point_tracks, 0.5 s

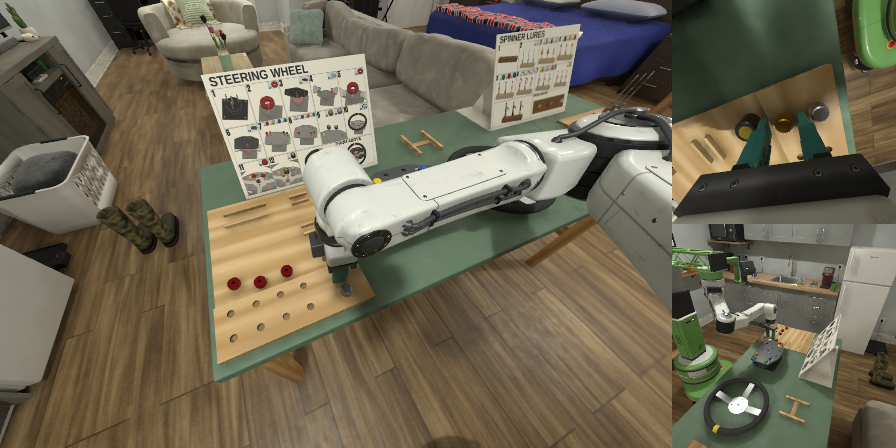R 1 89 463, 0 63 78, 22 76 -61, 38. Base. Camera 446, 0 -63 -78
0: (335.9, 231.5, 0.369)
1: (332.6, 254.2, 0.481)
2: (338.9, 279.1, 0.445)
base: (0.000, 0.000, 0.000)

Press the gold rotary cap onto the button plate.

0: (335.9, 232.8, 0.373)
1: (333.9, 260.3, 0.476)
2: (337.4, 274.0, 0.456)
